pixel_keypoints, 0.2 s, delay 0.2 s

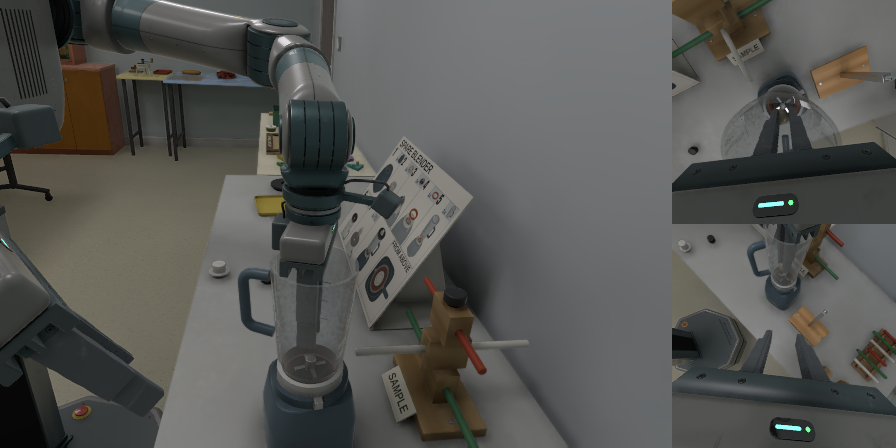R -173 127 363, 29 65 70, 73 33 -60, 44. L -36 140 572, -6 91 42, -13 41 -90, 18. Base. Camera 550, 6 -91 -42

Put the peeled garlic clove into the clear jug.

R176614500 L475537501468677490475640512 B500500500
